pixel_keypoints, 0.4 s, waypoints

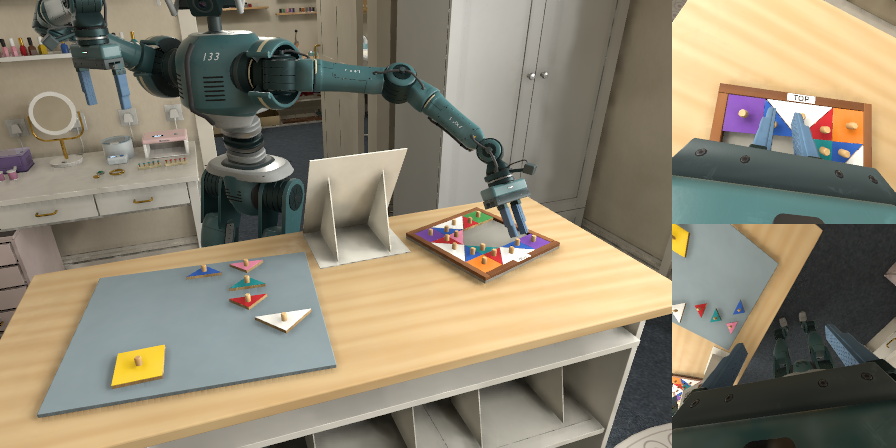R -511 -275 1058, 4 89 45, -86 -20 47, 110. L 448 17 1162, 30 95 -9, -88 24 -41, 23. Base. Camera 613, -4 -89 -45

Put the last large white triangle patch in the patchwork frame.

R259231499 L657469362660553374676546375 B500500500
